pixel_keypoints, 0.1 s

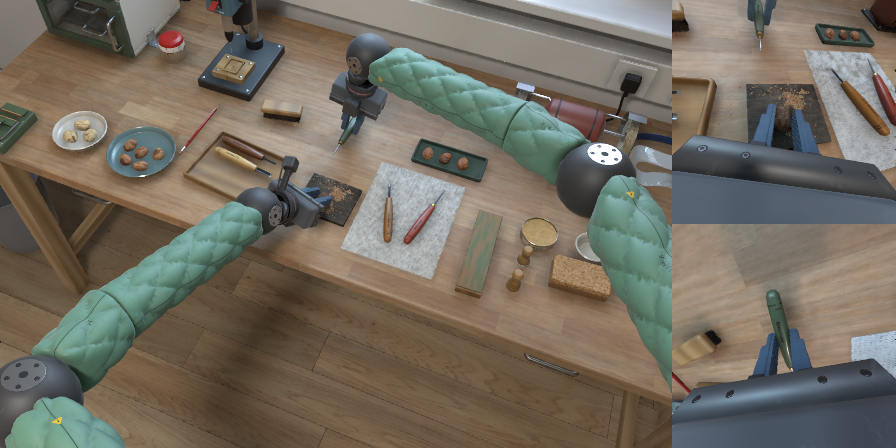R 33 -218 1435, -15 53 84, 89 43 -12, 17. L -32 -56 1338, 53 -16 83, 76 54 -37, 23. Camera 1075, 2 -59 -81

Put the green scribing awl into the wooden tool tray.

R510289483498342485505349485 L450470500490465501477451499
